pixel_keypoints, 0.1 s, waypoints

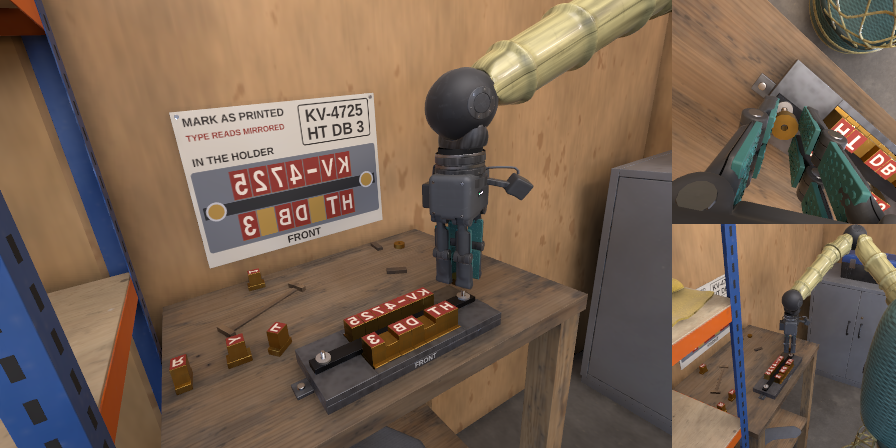R 183 67 490, 11 94 31, -65 30 -70, 23. Base. Camera 316, -11 -94 -32

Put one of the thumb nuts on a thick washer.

R624457502626569487621577519 B500500501
